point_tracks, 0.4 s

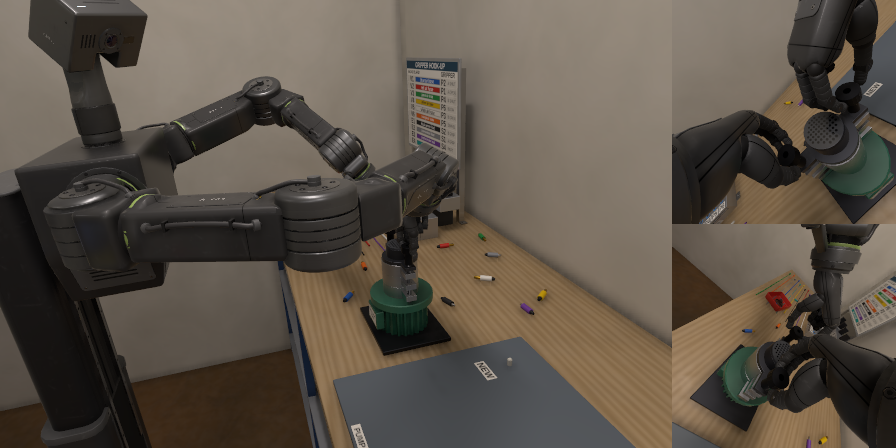R 144 45 880, 11 93 35, -18 -33 93, 26, tips 13 21 104, 21 60 105, 6 60 105, -8 33 55, -18 33 50. L 118 9 983, 7 93 36, -99 9 -6, 26, tips 13 -20 104, 20 -59 105, 6 -59 105, -8 -34 55, -18 -33 50. Base. Camera 604, -9 -92 -37
0: (405.5, 187.2, 0.838)
1: (412.5, 250.4, 0.859)
2: (404.7, 241.4, 0.902)
3: (0.013, 0.021, 0.104)
4: (0.021, 0.060, 0.105)
5: (0.006, 0.060, 0.105)
6: (-0.008, 0.033, 0.055)
7: (-0.018, 0.033, 0.050)
10: (387.3, 173.9, 0.939)
11: (378.3, 228.0, 0.982)
12: (399.1, 226.0, 0.984)
13: (0.013, -0.020, 0.104)
14: (0.020, -0.059, 0.105)
15: (0.006, -0.059, 0.105)
16: (-0.008, -0.034, 0.055)
17: (-0.018, -0.033, 0.050)
base: (0.000, 0.000, 0.000)

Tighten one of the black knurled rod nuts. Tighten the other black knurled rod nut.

0: (405.0, 187.2, 0.838)
1: (409.7, 248.1, 0.870)
2: (405.0, 242.9, 0.894)
3: (0.015, 0.041, 0.098)
4: (0.019, 0.051, 0.103)
5: (0.005, 0.052, 0.102)
6: (-0.008, 0.033, 0.052)
7: (-0.017, 0.034, 0.048)
10: (386.5, 173.1, 0.937)
11: (383.1, 226.7, 0.981)
12: (394.6, 225.3, 0.983)
13: (0.015, -0.044, 0.097)
14: (0.019, -0.048, 0.103)
15: (0.005, -0.050, 0.102)
16: (-0.008, -0.033, 0.052)
17: (-0.018, -0.033, 0.048)
